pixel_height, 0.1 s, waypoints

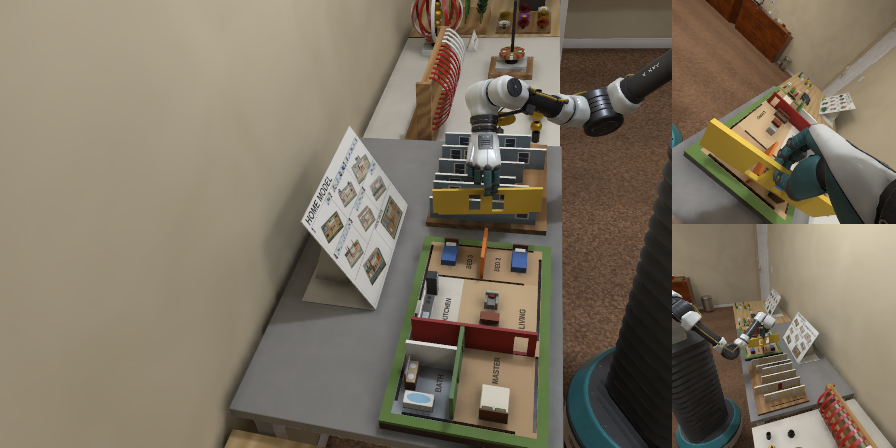R 270 875 1170, -2 100 -10, -15 -10 -98, 3, tips 16 38 124, 23 55 125, 7 55 125, -10 40 61, -21 39 55. Base. Camera 1078, -7 62 78, 99 12 0

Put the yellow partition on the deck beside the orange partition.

R488209203502506500497t503521492i498490496m499491496r500500500l500500500 B500499500
